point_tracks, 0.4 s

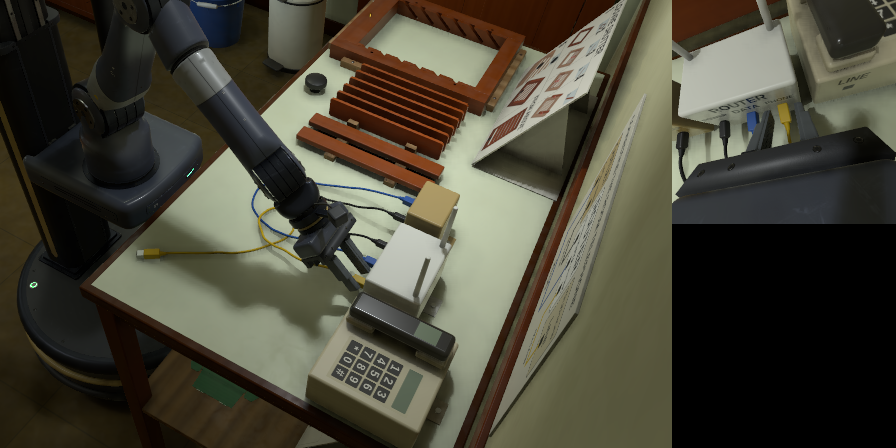R 36 89 1088, 56 75 35, -46 64 -62, 32. Base. Camera 923, 10 -65 -75
0: (315.7, 222.5, 1.046)
1: (362.5, 264.4, 1.104)
2: (349.3, 285.3, 1.072)
base: (0.000, 0.000, 0.000)

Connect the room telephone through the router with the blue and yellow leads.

0: (309.2, 205.8, 1.034)
1: (355.9, 252.2, 1.088)
2: (340.1, 271.9, 1.057)
